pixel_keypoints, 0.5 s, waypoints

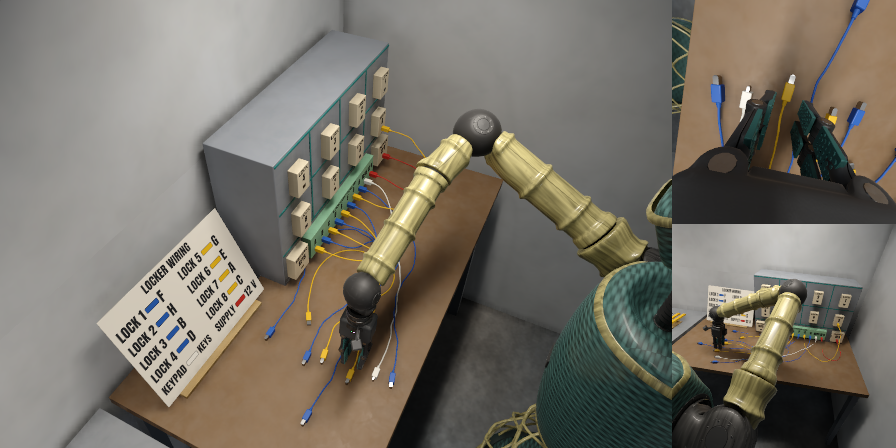R 48 335 1360, -5 79 62, -92 -27 27, 32. Base. Camera 1265, 0 -71 -71

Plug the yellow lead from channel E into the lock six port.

R520662525 B500500500
